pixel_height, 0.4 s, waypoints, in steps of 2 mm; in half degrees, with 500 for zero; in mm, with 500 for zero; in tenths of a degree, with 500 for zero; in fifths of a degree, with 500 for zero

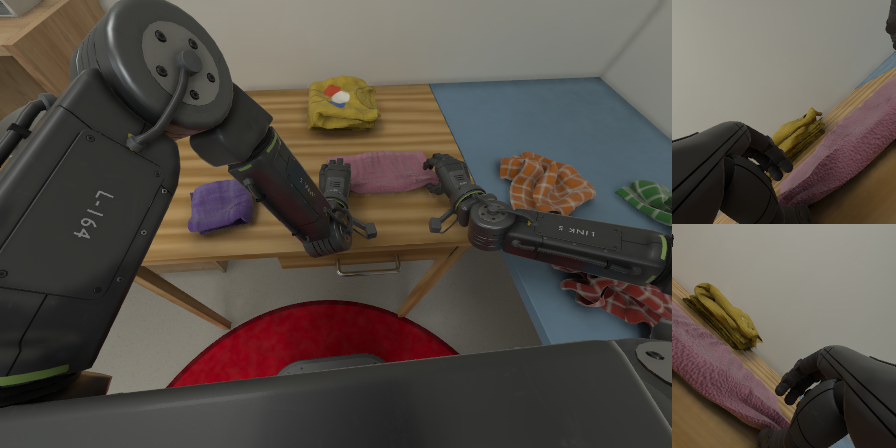R 218 455 422, -12 77 63, -15 -64 75, 32, tips 13 17 105, 18 62 105, 4 61 105, -11 62 102, -23 64 92. L 16 454 405, 6 77 64, -8 64 -77, 32, tips 13 -17 104, 18 -62 105, 3 -62 105, -10 -62 102, -23 -63 92. Base. Head -6 57. Camera 1263, 0 84 54, 100 0 0

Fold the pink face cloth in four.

R430177405500500500503t500497500i500503500m500503500r500503500l500503500 L341182406500502499503t500503500i500497500m500497500r500497500l500496500 B500500500 E500499
